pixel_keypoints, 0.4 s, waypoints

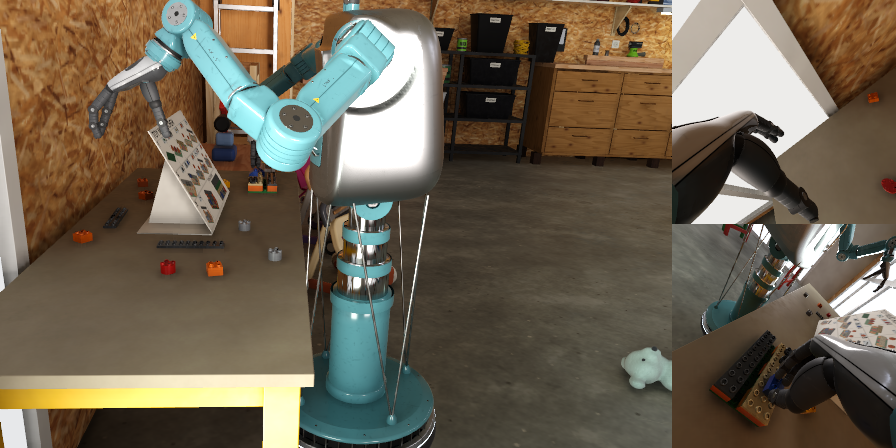R -277 -212 2003, -5 95 31, 12 31 -94, 17, tips 15 32 124, 21 64 125, 4 63 126. L -374 -172 1060, -5 95 30, 98 -1 18, 96, tips 15 12 123, 21 -106 124, 4 -106 125. Base. Camera 1223, 5 -95 -31

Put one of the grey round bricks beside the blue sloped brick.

R419350462420400471418406455t500483500i500515500m500515500 L294259500 B500500500
